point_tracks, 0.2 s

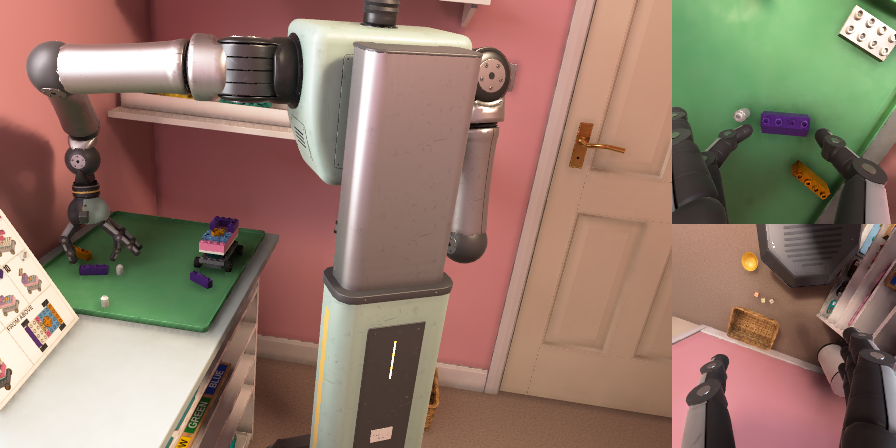R 81 15 1569, -9 92 39, -94 6 -34, 126, tips 0 -75 145, 23 74 147, 0 74 147, -23 74 147. L -584 77 1392, 0 97 25, -98 5 -20, 72, tips 0 46 145, 23 -102 130, 0 -44 146, -23 -102 129. Base. Camera 716, 9 -92 -39
0: (369.6, 187.1, 1.522)
1: (389.2, 227.1, 1.594)
2: (339.5, 230.3, 1.544)
3: (0.000, -0.075, 0.145)
4: (0.023, 0.074, 0.147)
5: (0.000, 0.074, 0.147)
6: (-0.023, 0.074, 0.147)
10: (87.1, 206.3, 1.362)
11: (71.9, 256.2, 1.383)
12: (112.7, 253.8, 1.402)
13: (0.000, 0.046, 0.145)
14: (0.023, -0.102, 0.130)
15: (0.000, -0.044, 0.146)
16: (-0.023, -0.102, 0.129)
base: (0.000, 0.000, 0.000)

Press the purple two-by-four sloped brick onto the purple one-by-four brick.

0: (369.7, 187.1, 1.522)
1: (389.2, 227.2, 1.594)
2: (339.5, 230.3, 1.544)
10: (88.2, 214.2, 1.370)
11: (73.3, 263.6, 1.391)
12: (113.5, 261.2, 1.409)
13: (0.000, 0.044, 0.143)
14: (0.023, -0.102, 0.129)
15: (0.000, -0.042, 0.144)
